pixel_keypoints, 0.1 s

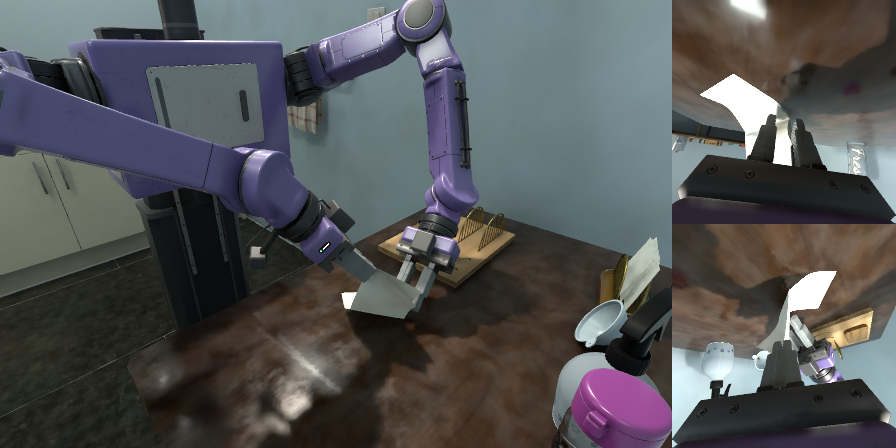R 41 68 514, 65 56 51, -30 -43 85, 1. L 121 130 587, -44 87 -20, 79 27 -56, 24. Base. Camera 419, -1 -89 -45

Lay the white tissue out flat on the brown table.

R472499500528571504525561496 L593521496577619499558606494 B500500500
